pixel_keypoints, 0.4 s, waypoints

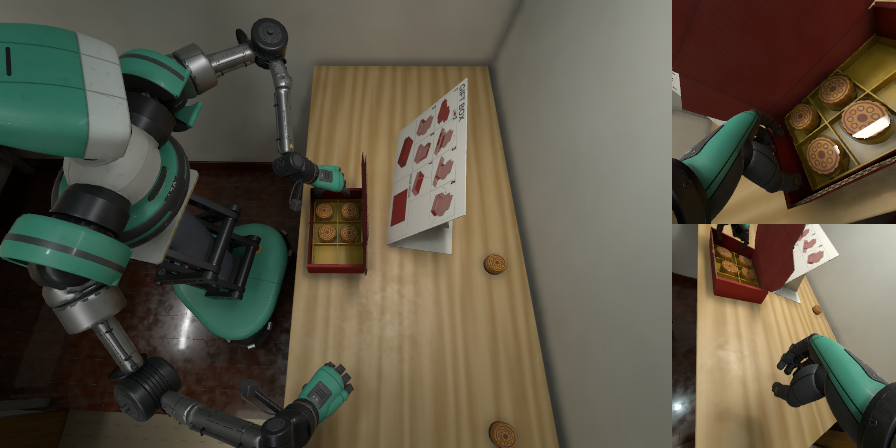R -26 348 754, 4 40 91, 67 -69 28, 20, tips 15 29 124, 21 64 125, 4 64 125, -13 65 122, -27 67 109. L -10 -90 1046, 3 24 97, -100 1 3, 44, tips 15 -6 124, 15 -88 126, 6 -43 74, -10 -40 66, -22 -39 59. Base. Camera 1758, -3 -40 -92

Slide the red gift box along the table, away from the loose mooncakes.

R483736500480747499494721501t500499500i500500500m500500500r500500500l500500500 L494408524487432521504431521t498500499i499501499m500500500r500500499l500500500 B500500500
